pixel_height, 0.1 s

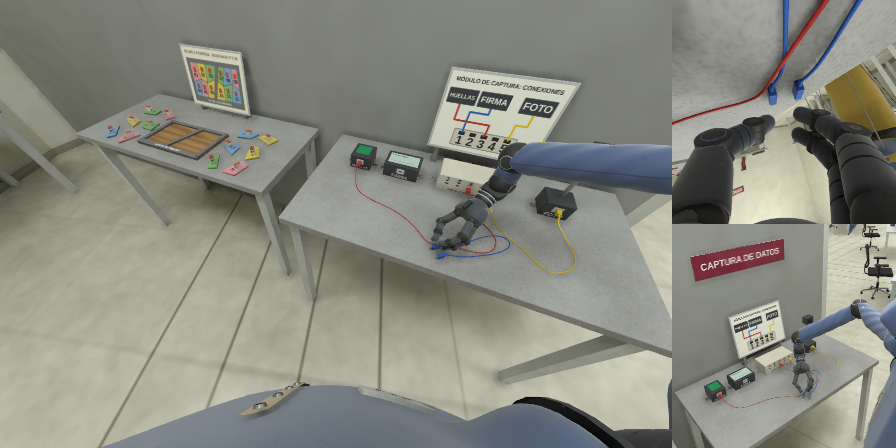R 362 681 497, -68 60 -43, 29 -32 -90, 22, tips 0 -23 177, 15 21 178, -15 22 178. Base. Camera 740, 0 77 64, 100 1 0

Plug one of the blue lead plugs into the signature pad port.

R441239052500498500501t500499500i500500500m500501501 B500500500
